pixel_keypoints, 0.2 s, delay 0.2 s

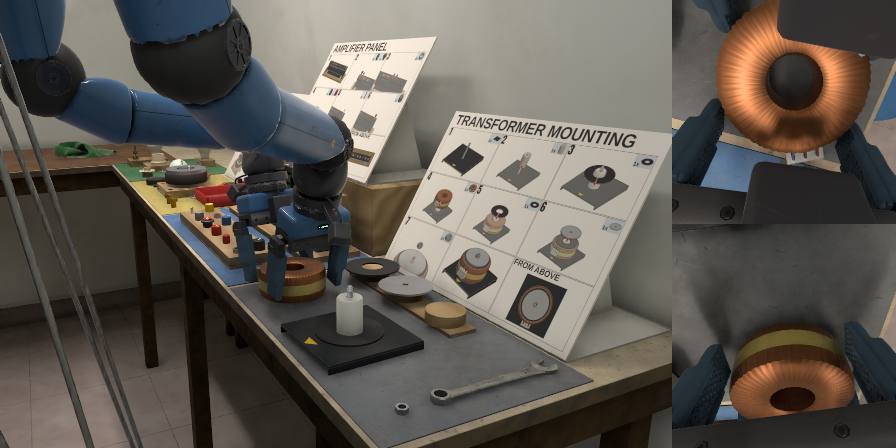R -46 87 919, -13 88 46, -83 15 -54, 94. L -90 70 983, 15 99 4, -83 15 -54, 94. Base. Camera 350, -1 -97 -26

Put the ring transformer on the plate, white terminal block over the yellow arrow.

R478479501496575496440594505 L432455500417573505469556496 B500500500
